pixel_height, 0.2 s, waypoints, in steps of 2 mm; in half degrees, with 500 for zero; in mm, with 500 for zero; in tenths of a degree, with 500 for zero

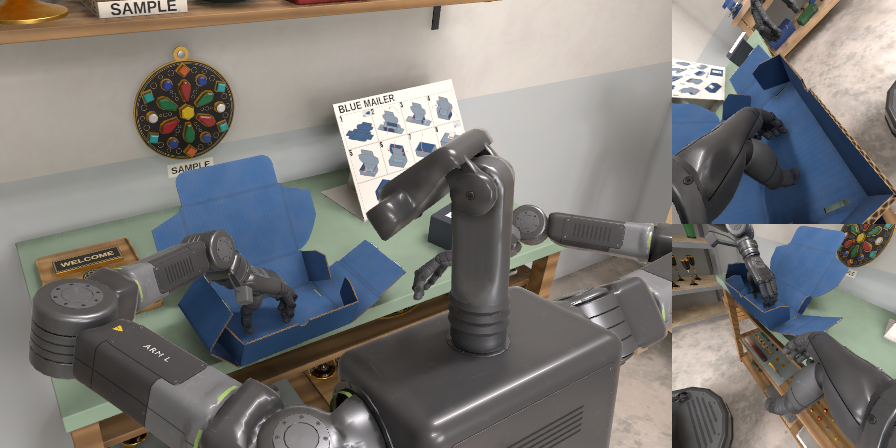R 227 713 932, -29 87 -40, -89 -9 45, 75, tips 15 2 124, 21 92 125, 4 92 125, -13 92 122, -27 90 109. L -104 752 904, -3 100 7, -85 1 -53, 62, tips 14 -10 124, 20 -86 125, 4 -89 125, -13 -90 121, -27 -92 108. Base. Camera 1569, 2 51 86, 100 -4 0

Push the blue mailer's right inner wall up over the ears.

R439307414505506503501t500500500i500500500m500501500r500500500l500502499 L266328401498500502506t501505500i500497500m500500500r500500500l500500501 B500500500
